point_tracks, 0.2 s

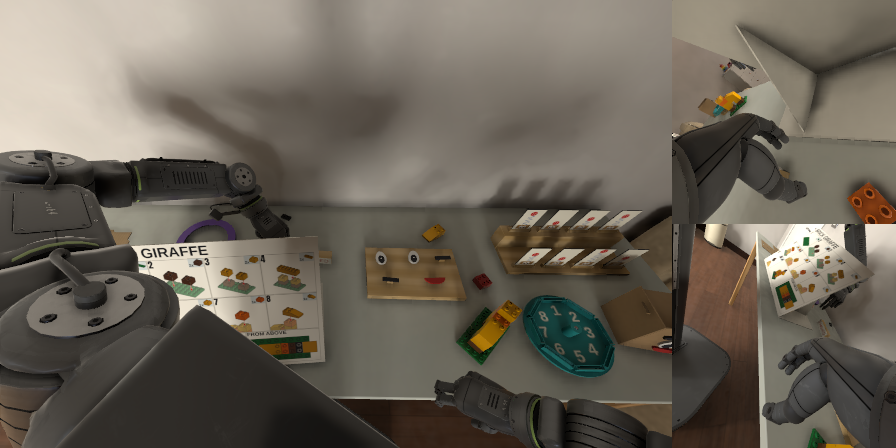R 213 324 457, -1 64 77, -82 -45 37, 47, tips 13 9 104, 20 68 105, 5 69 105, -9 34 55, -18 32 50. L -159 70 681, 1 64 77, -76 -50 42, 54, tips 13 -6 104, 20 -72 106, 5 -72 105, -8 -34 55, -18 -33 50. Base. Head 31 50. Camera 1405, 0 -64 -77
0: (489.0, 401.2, 0.365)
1: (477.0, 423.3, 0.445)
2: (439.1, 396.2, 0.469)
3: (0.013, 0.009, 0.104)
4: (0.020, 0.068, 0.105)
5: (0.005, 0.069, 0.105)
6: (-0.009, 0.034, 0.055)
7: (-0.018, 0.032, 0.050)
10: (263.6, 220.0, 0.589)
11: (264.6, 242.5, 0.697)
12: (283.3, 257.9, 0.665)
13: (0.013, -0.006, 0.104)
14: (0.020, -0.072, 0.106)
15: (0.005, -0.072, 0.105)
16: (-0.008, -0.034, 0.055)
17: (-0.018, -0.033, 0.050)
base: (0.000, 0.000, 0.000)
head: (0.541, 0.878)

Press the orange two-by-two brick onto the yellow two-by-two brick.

0: (489.0, 401.0, 0.365)
1: (477.0, 423.3, 0.445)
2: (439.2, 396.2, 0.469)
10: (238.7, 220.8, 0.603)
11: (242.9, 242.8, 0.710)
12: (260.6, 257.9, 0.680)
14: (0.020, -0.073, 0.105)
15: (0.005, -0.073, 0.105)
